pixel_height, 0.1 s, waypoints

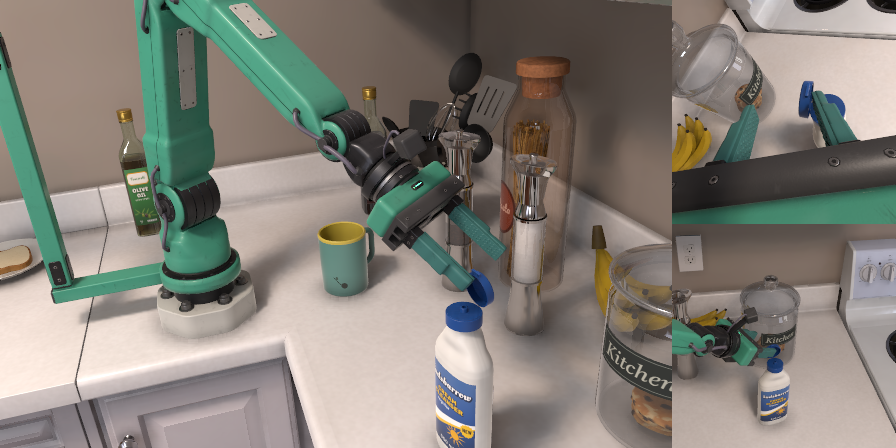R 132 334 598, 64 57 -52, -69 13 -71, 57. Camera 578, -3 42 91, 100 8 0

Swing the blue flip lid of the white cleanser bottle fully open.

R498254249500497500500
